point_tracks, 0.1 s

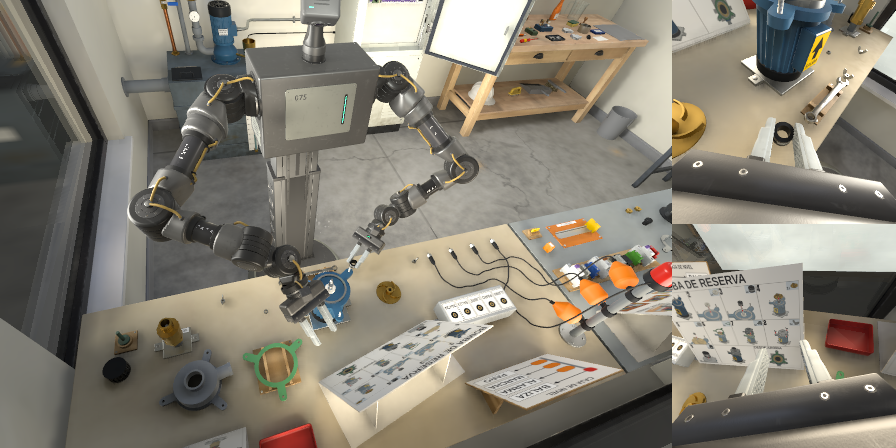R -29 268 852, 48 86 15, -71 49 -51, 44. L 64 139 1253, -56 82 -2, -78 -53 33, 25. Base. Camera 1082, 11 -64 -76
0: (298.7, 291.6, 0.834)
1: (332.3, 324.0, 0.868)
2: (313.4, 340.8, 0.836)
10: (371.5, 234.0, 1.256)
11: (347.9, 258.0, 1.260)
12: (357.9, 265.0, 1.245)
base: (0.000, 0.000, 0.000)

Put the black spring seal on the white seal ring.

0: (298.6, 291.6, 0.834)
1: (332.2, 324.1, 0.868)
2: (313.3, 340.9, 0.836)
10: (371.1, 228.3, 1.208)
11: (350.1, 255.8, 1.207)
12: (354.8, 258.9, 1.201)
